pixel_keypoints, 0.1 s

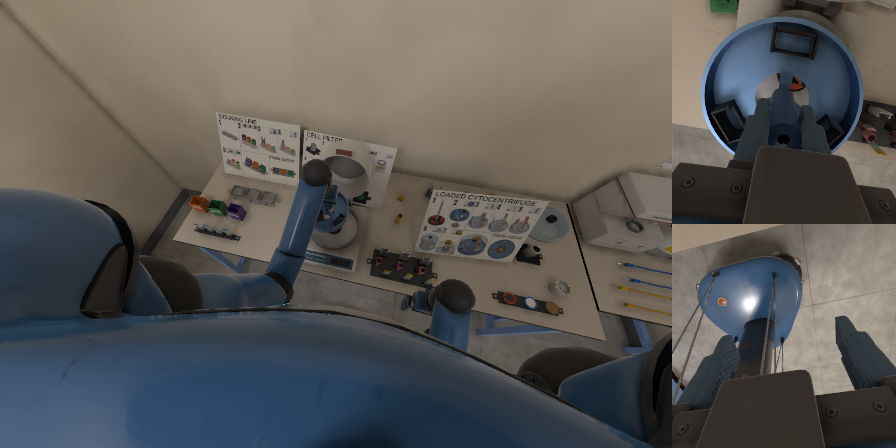R 261 264 690, 0 47 88, 97 22 -12, 94. L -39 -73 791, 5 25 97, 98 18 -9, 28. Base. Camera 954, 0 -47 -88

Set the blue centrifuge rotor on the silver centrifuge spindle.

R598617500 L489450503496469504490468501
